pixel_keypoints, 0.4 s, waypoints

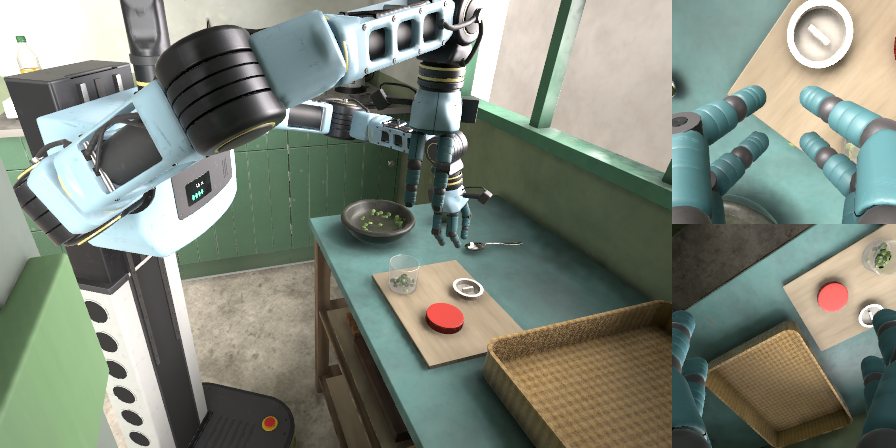R 134 -65 612, -2 87 50, 23 -48 85, 112, tips 19 -66 131, 19 66 131, -19 66 131, -19 -66 131. L 276 31 971, 20 87 45, -58 48 -66, 21, tips 19 18 131, 19 -19 131, -19 -19 131, -19 20 132. Base. Camera 633, 2 -87 -50

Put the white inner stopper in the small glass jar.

R600311500 L622463460635535462633523464t500498500i500504499m500504499r500496499 B500500500
